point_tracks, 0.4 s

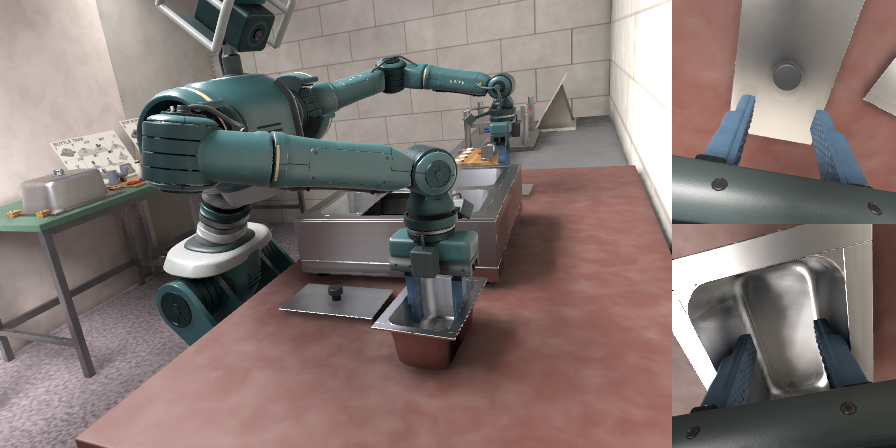R 144 128 709, 13 95 29, 87 3 -49, 49. L 453 -158 1361, 13 94 30, 45 -33 83, 48. Base. Camera 383, -14 -95 -29
0: (430.8, 234.0, 0.674)
1: (414.0, 311.4, 0.726)
2: (461.8, 317.3, 0.692)
10: (501.7, 119.5, 1.325)
11: (505.3, 161.5, 1.389)
12: (501.1, 167.3, 1.332)
base: (0.000, 0.000, 0.000)

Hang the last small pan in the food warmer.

0: (427.7, 179.8, 0.673)
1: (408.1, 261.2, 0.726)
2: (460.2, 265.3, 0.689)
10: (501.7, 119.4, 1.325)
11: (505.3, 161.4, 1.389)
12: (501.1, 167.2, 1.332)
